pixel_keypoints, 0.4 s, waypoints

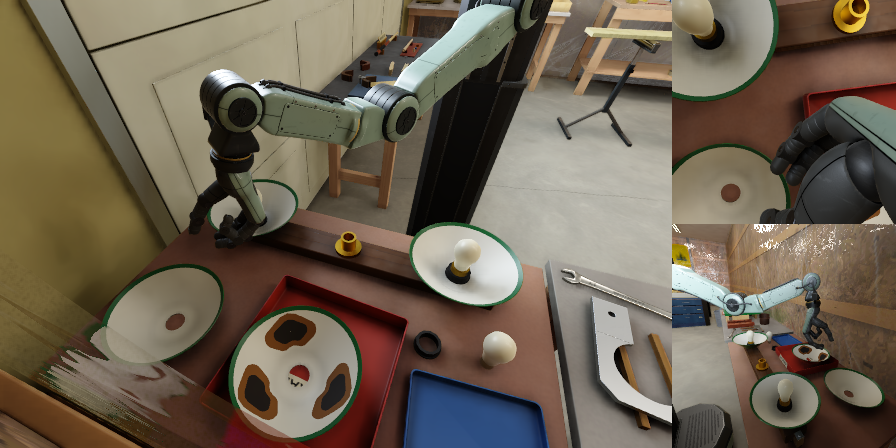R -242 16 586, -71 66 24, 60 39 70, 35, tips 19 29 148, 31 83 150, 9 83 150, -13 49 79. Base. Camera 1460, -1 -73 -69

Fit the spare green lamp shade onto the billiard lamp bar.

R423506620375555615399567614t500500500r500500500 B500500500
